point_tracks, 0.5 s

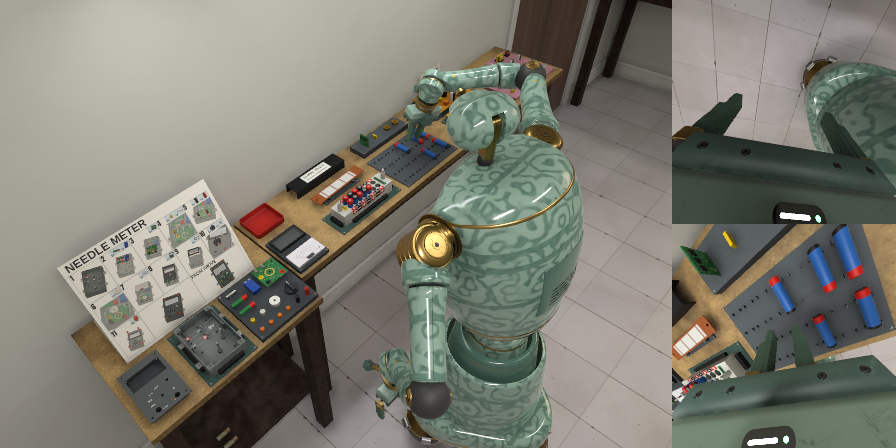R 262 -298 1792, -20 66 73, 89 -20 42, 22. L 172 519 1557, 7 70 71, 70 -54 46, 110. Base. Camera 1983, -7 -70 -71
0: (423.4, 106.2, 1.704)
1: (407.1, 136.0, 1.783)
2: (417.3, 134.4, 1.801)
10: (393.8, 379.4, 1.471)
11: (407.6, 384.2, 1.587)
12: (379.0, 415.1, 1.527)
base: (0.000, 0.000, 0.000)

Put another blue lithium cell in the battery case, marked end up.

0: (437.3, 113.0, 1.750)
1: (418.0, 135.3, 1.846)
2: (425.8, 130.0, 1.865)
